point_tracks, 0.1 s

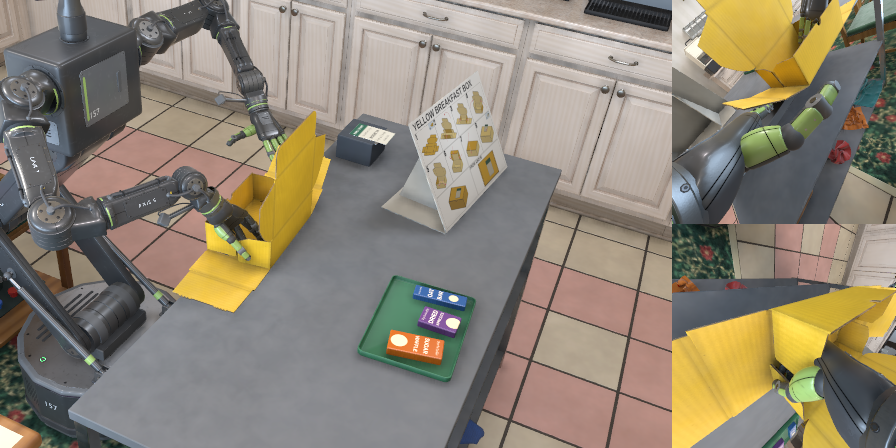R -206 70 1763, 60 80 -2, 10 -5 99, 0, tips 18 39 125, 22 56 120, 6 48 111, -16 126 113, -30 108 100. L -202 -177 2133, -2 88 48, -53 -42 74, 91, tips 116 -43 47, 27 -143 97, 5 -154 101, -18 -145 97, -38 -123 85. Base. Camera 1946, 8 -81 -58
0: (215.7, 211.7, 1.766)
1: (245.6, 253.3, 1.753)
2: (247.5, 252.5, 1.773)
3: (0.018, 0.039, 0.125)
4: (0.022, 0.056, 0.120)
5: (0.006, 0.048, 0.111)
6: (-0.016, 0.126, 0.113)
7: (-0.030, 0.108, 0.100)
10: (262.2, 119.8, 2.076)
11: (254.3, 153.1, 2.174)
12: (272.5, 167.1, 2.093)
13: (0.116, -0.043, 0.047)
14: (0.027, -0.143, 0.097)
15: (0.005, -0.154, 0.101)
16: (-0.018, -0.145, 0.097)
17: (-0.038, -0.123, 0.085)
base: (0.000, 0.000, 0.000)

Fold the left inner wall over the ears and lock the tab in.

0: (214.2, 218.1, 1.775)
1: (243.4, 259.6, 1.758)
2: (245.3, 259.2, 1.778)
3: (0.020, 0.059, 0.117)
4: (0.021, 0.045, 0.115)
5: (0.004, 0.043, 0.108)
6: (-0.008, 0.129, 0.111)
10: (269.0, 113.2, 2.054)
11: (262.7, 146.7, 2.156)
12: (275.4, 161.9, 2.066)
14: (0.027, -0.148, 0.091)
17: (-0.038, -0.124, 0.084)
